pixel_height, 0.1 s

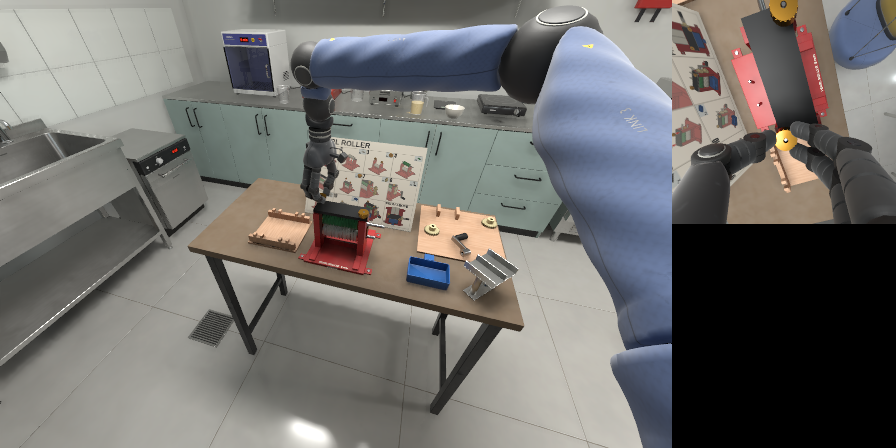R -44 455 706, -1 100 1, -61 0 -79, 15, tips 0 -20 176, 15 17 177, -15 18 177. Base. Head 2 39. Camera 649, 0 63 77, 100 0 0

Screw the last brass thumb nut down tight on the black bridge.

R321193193500548500485t500525488i500484494m500479491 B500500500
